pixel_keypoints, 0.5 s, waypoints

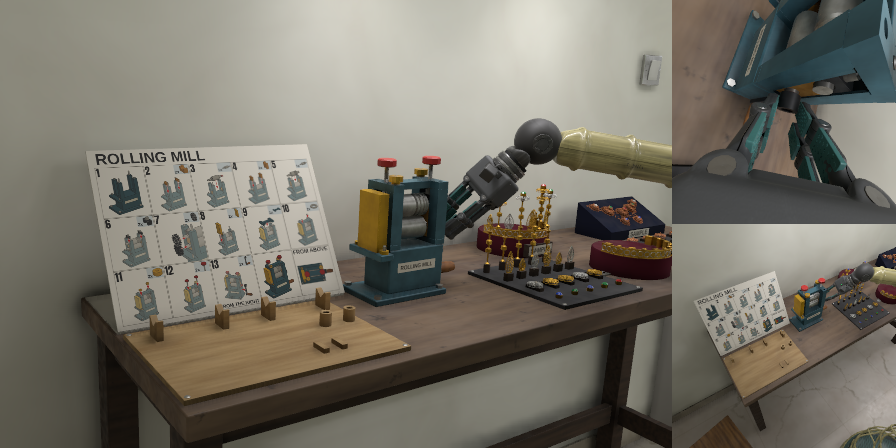R 216 -4 1355, -72 66 21, -46 -68 57, 25. Base. Camera 400, 4 -98 -22

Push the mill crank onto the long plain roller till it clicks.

R654434499609501504604490493 B500500500
